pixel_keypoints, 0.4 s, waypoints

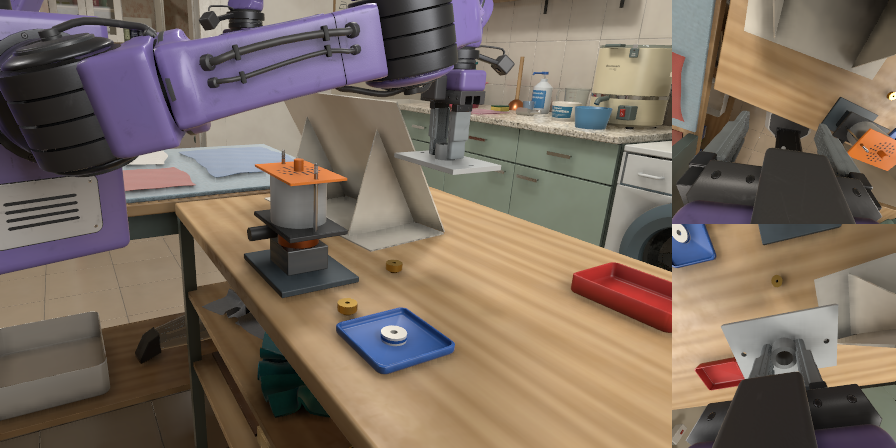R 178 -121 807, -3 95 31, -48 -28 83, 33. L -172 -249 977, -2 95 31, 68 24 -70, 94. Base. Camera 328, 2 -95 -31

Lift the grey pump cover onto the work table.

R608402553610512558593501545 L410211500 B500500500
